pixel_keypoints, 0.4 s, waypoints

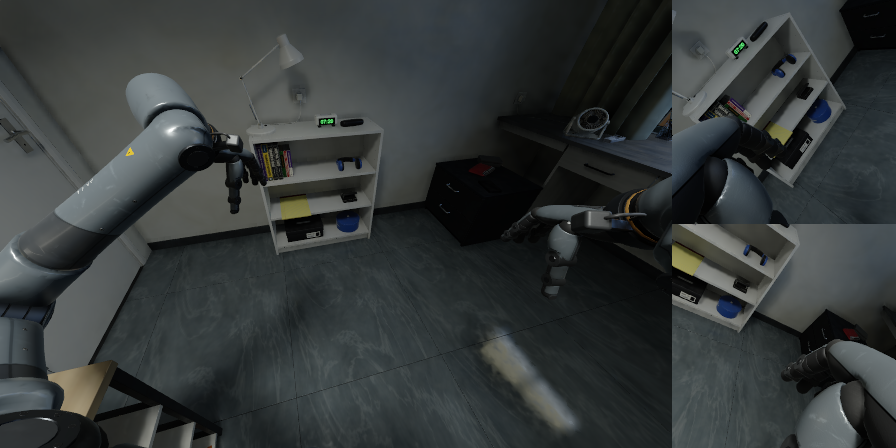R 326 60 376, 0 77 63, 16 -62 76, 96, tips 17 -13 122, 29 106 123, 6 107 125, -18 107 121. L -202 -71 512, 0 77 64, -16 63 -76, 96, tips 17 13 122, 29 -106 123, 6 -107 125, -18 -107 121. Base. Head 9 40. Camera 552, 0 -77 -64

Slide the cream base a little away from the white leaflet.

R740462497711595498676517498t500500500i500500500r500500500 L396373499398474499422434499 B392501489
